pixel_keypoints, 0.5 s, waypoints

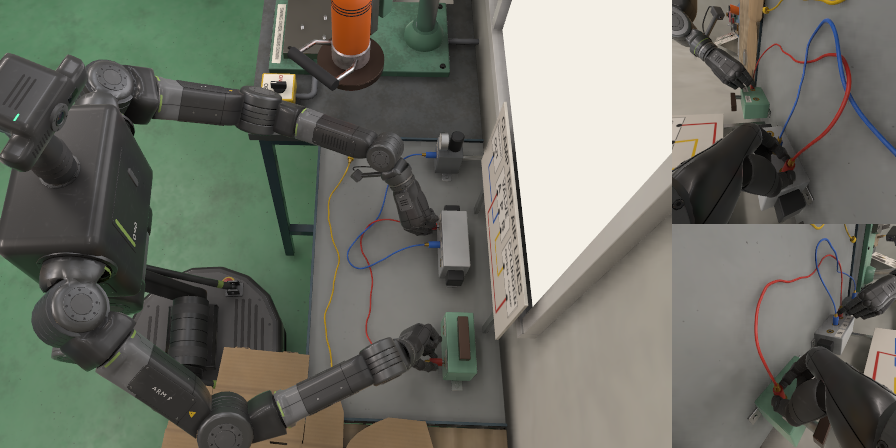R 207 290 1277, 68 53 51, 1 -70 72, 3, tips 17 34 124, 16 58 125, 7 45 63, -10 43 56, -22 42 51. L 220 1 1417, 66 30 69, 4 -93 36, 2, tips 16 -36 125, 19 -60 127, 7 -45 63, -10 -43 56, -22 -42 51. Base. Camera 1326, -1 -44 -90

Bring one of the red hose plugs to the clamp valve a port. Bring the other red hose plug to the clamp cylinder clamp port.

R559666501595707502594697498t500499500i500501500m500500500r500500500l500500500 L560475502590495500591503502t500501500i499500500m500500500r500500500l500500500 B500500500
